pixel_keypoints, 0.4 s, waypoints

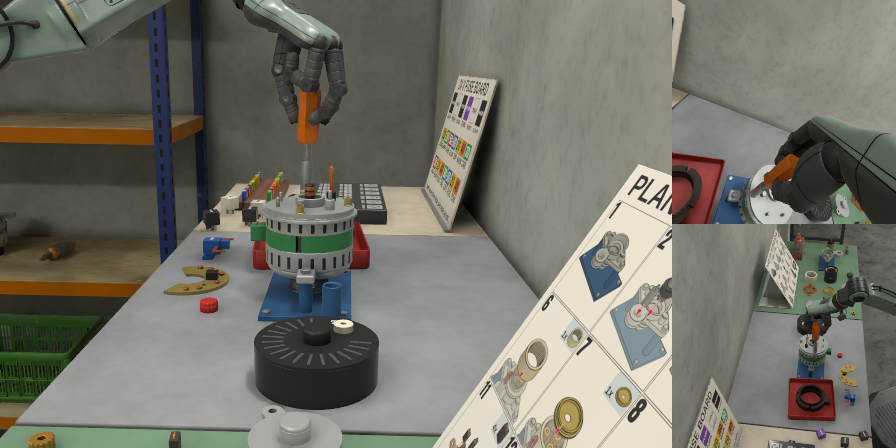R -40 -157 894, -2 97 25, 92 12 -37, 18, tips 18 38 148, 31 77 150, 8 73 149, -13 50 69. Base. Camera 323, 2 -97 -25

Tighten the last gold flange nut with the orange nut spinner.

R471198501463329511480333489t500499500i500501500m500501500r500500501 B500500500
